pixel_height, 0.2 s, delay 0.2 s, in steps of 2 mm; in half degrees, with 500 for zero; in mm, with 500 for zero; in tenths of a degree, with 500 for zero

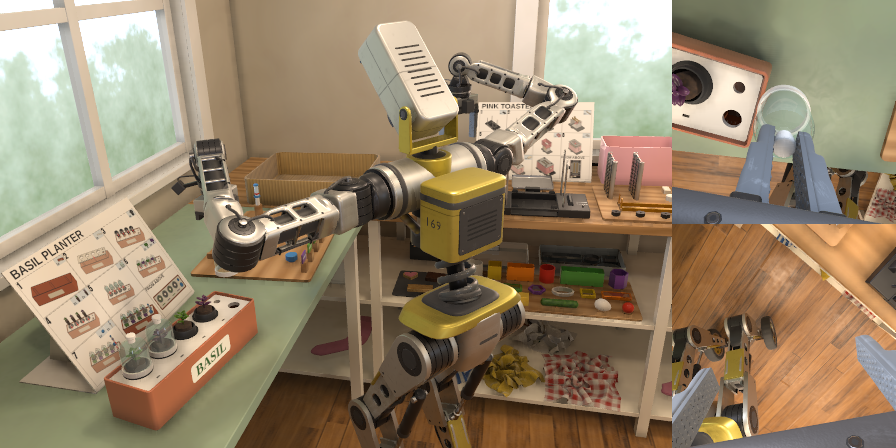R 336 466 1723, 0 100 0, 81 0 58, 110. L -291 553 1246, 0 100 0, 36 0 93, 16. Base. Camera 1583, -2 39 92, 100 6 0

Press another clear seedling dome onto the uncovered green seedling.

R457136558 L197250525500504500484
